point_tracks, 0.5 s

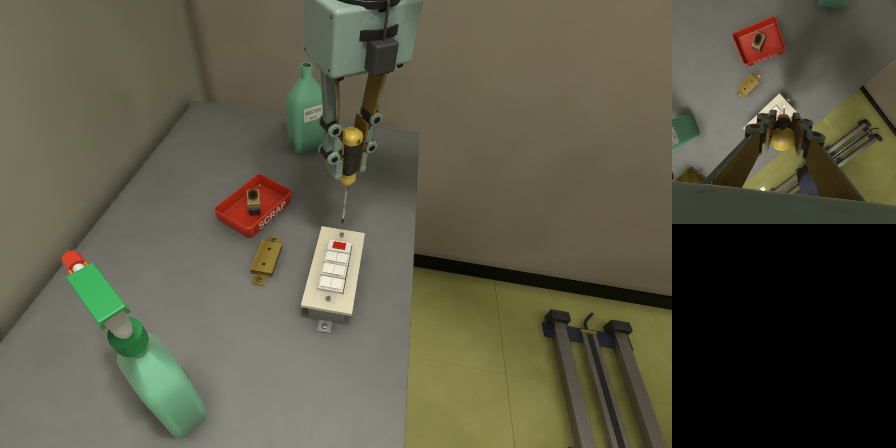R 18 -104 628, -6 67 74, 87 -33 37, 31. Base. Camera 631, 5 -67 -74
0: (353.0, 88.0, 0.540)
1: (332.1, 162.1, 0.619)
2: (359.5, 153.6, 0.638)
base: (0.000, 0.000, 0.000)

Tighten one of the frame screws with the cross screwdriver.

0: (352.3, 88.6, 0.539)
1: (341.5, 161.2, 0.622)
2: (349.4, 155.6, 0.633)
